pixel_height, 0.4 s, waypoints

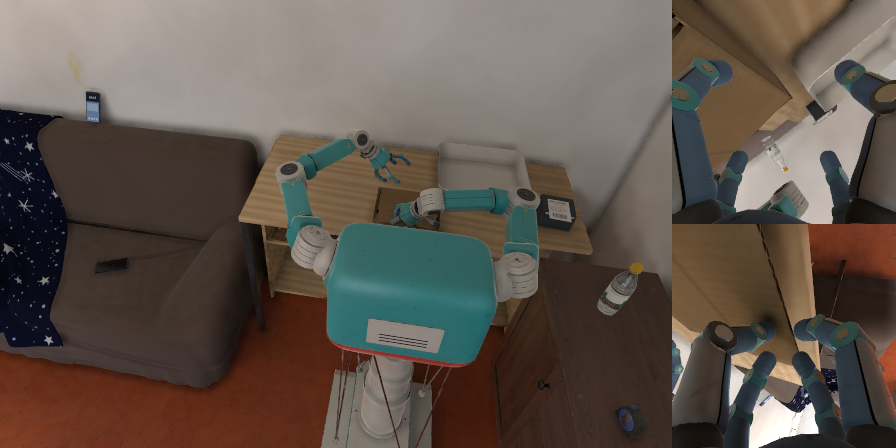R 243 1046 1118, -33 82 47, -88 -8 -47, 24, tips 0 -18 123, 19 0 123, 0 18 123, -18 0 123. L 248 998 1337, 73 69 5, -2 -5 100, 97, tips 0 55 124, 56 0 123, 0 -56 123, -56 0 123. Base. Camera 1155, 2 69 72, 100 -2 0

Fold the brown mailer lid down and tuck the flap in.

R398221104503503502501t500500500i499500499m500501500r500500500 L408172151494511496501t500501500i501500500m500500500r500500500 B500500500
